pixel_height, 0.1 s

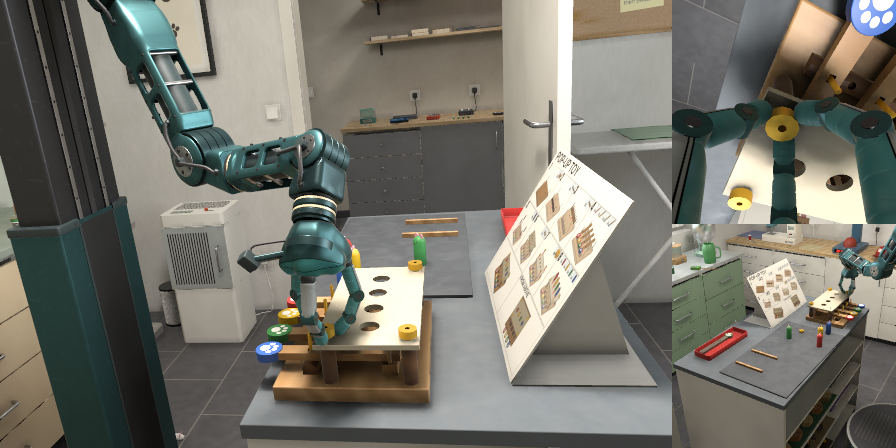R -51 356 706, 1 100 1, 28 -1 96, 21, tips 0 -20 152, 16 9 151, -16 9 151. Base. Camera 466, -3 28 96, 100 10 0

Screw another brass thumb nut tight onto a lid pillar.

R324327111500560502485t500507497i491494496m508495496 B500500500
